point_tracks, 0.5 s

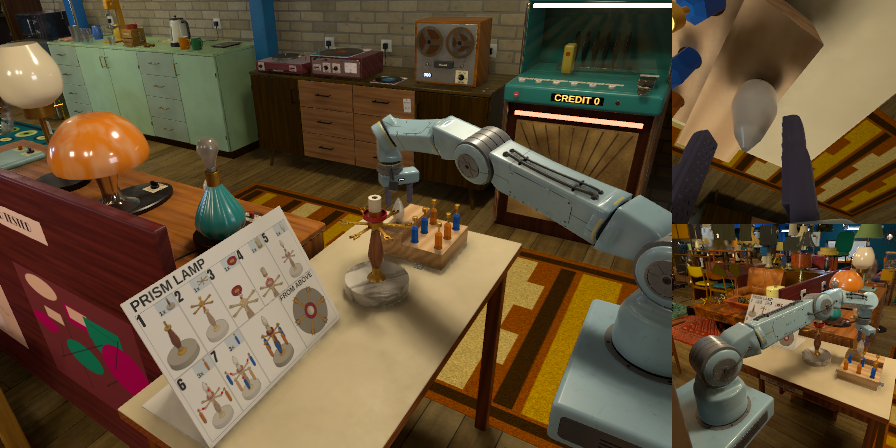R 151 -64 1404, 7 88 47, -97 16 -16, 49. Camera 760, -6 -88 -47
0: (388.7, 159.5, 1.347)
1: (401.3, 198.2, 1.409)
2: (377.4, 202.0, 1.398)

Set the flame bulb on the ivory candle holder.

0: (389.1, 164.6, 1.352)
1: (401.7, 203.0, 1.414)
2: (377.8, 206.8, 1.403)
